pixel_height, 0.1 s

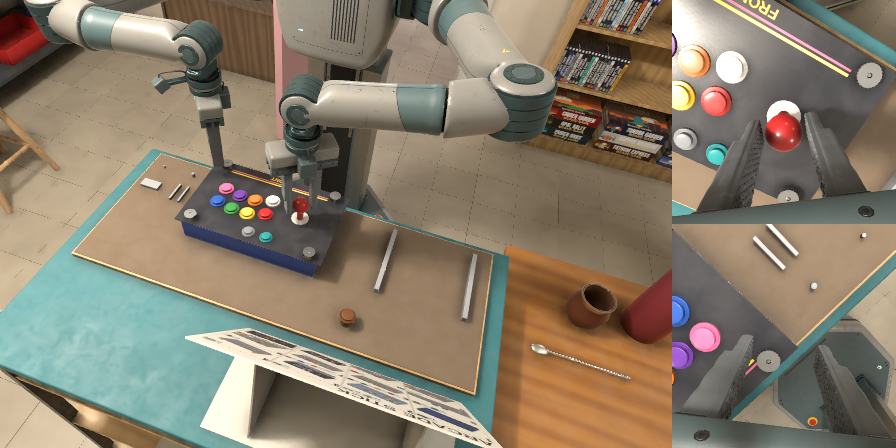R -219 714 787, 0 100 0, -30 0 95, 60. L -17 710 633, 0 100 1, 95 0 32, 42. Base. Camera 825, 6 77 63, 100 -8 0

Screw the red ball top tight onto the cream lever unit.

L300203115500512500500 B500500500
